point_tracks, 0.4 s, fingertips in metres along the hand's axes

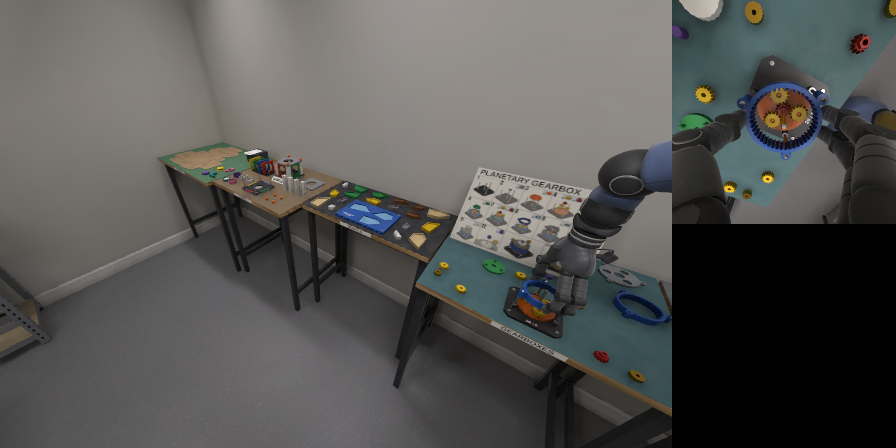R 581 189 665, -1 83 55, -26 53 -81, 93, tips 0 -59 177, 15 56 178, -15 56 178. Base. Camera 613, -1 -83 -56
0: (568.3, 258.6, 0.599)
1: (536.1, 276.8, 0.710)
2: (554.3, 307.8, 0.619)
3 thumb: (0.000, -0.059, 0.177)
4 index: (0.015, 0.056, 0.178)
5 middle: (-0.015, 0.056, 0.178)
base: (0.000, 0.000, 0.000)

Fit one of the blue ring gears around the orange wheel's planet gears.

0: (562.7, 266.1, 0.613)
1: (533.1, 284.5, 0.719)
2: (547.9, 311.5, 0.640)
3 thumb: (0.000, -0.052, 0.177)
4 index: (0.015, 0.050, 0.178)
5 middle: (-0.015, 0.049, 0.178)
